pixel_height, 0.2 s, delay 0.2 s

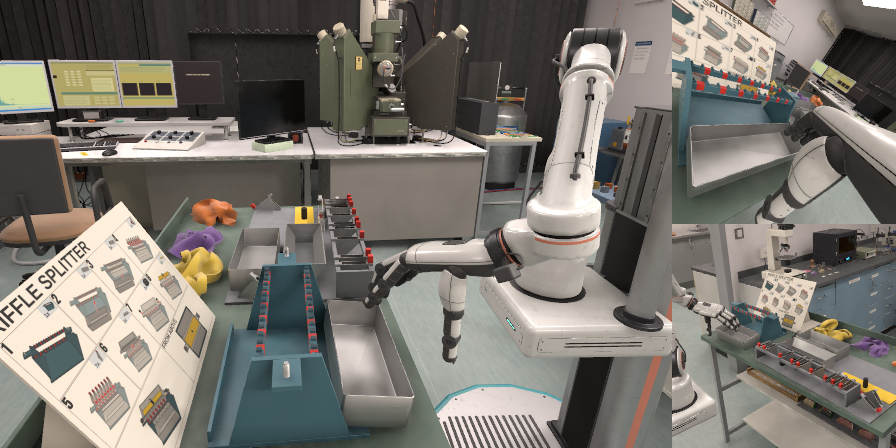R 128 413 632, -26 96 7, -73 -24 64, 136, tips 21 -14 176, 30 147 177, 5 147 178, -18 148 173, -38 141 149. Base. Camera 509, 0 35 94, 100 -1 0

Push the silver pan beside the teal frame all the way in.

R411324091489533498499t500501500i500500500m500500500r500500500l498505497 B500500500
